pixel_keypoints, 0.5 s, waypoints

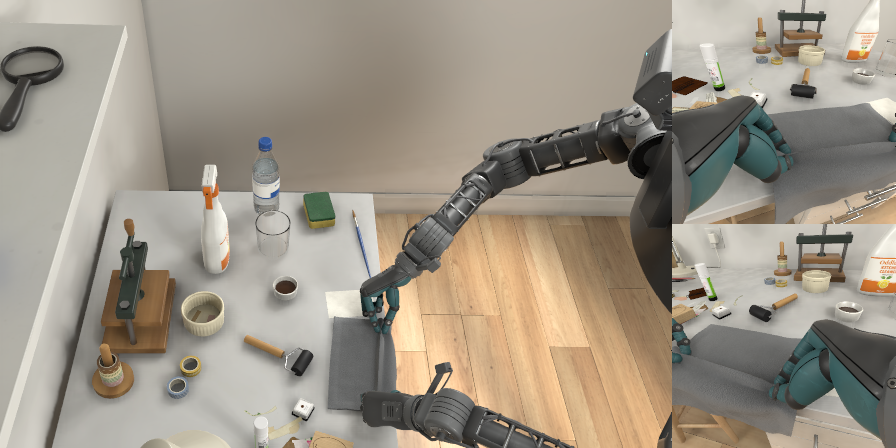R 87 221 1611, -6 98 19, -100 -5 -2, 0, tips 18 30 125, 18 45 124, 6 45 63, -10 43 56. L 81 349 1486, -6 17 98, 100 2 6, 0, tips 15 -41 122, 17 -56 124, 7 -45 63, -10 -43 56. Base. Camera 2061, 5 -70 -71

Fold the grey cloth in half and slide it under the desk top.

R544565496545647496536645496t502539482i507469479m500500500r500500500 L549762494547756495537756495t504473486i505529483m500500501r500501500
